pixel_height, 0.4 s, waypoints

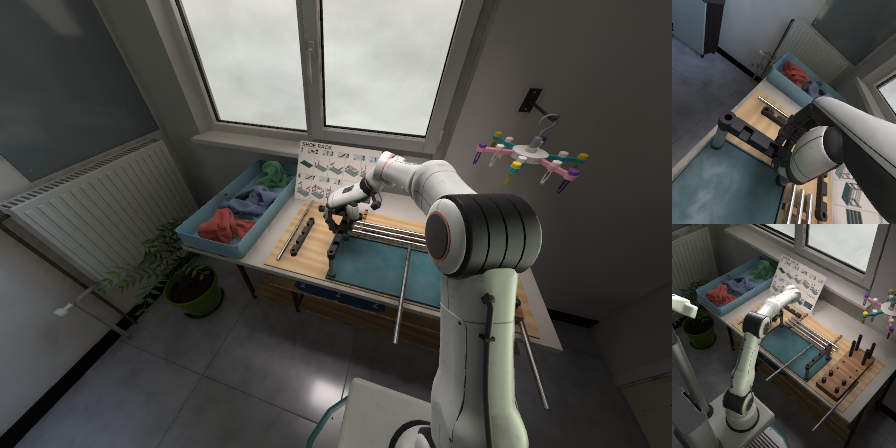R 19 581 606, -2 100 0, -96 -1 28, 19, tips 22 45 177, 34 86 178, 9 86 178, -14 60 79, -31 59 72. Base. Camera 731, 0 68 73, 100 0 0

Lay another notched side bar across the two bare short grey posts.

R340228146500500499485t501511497i499495499m500494498r500500500l501500500 B500500500
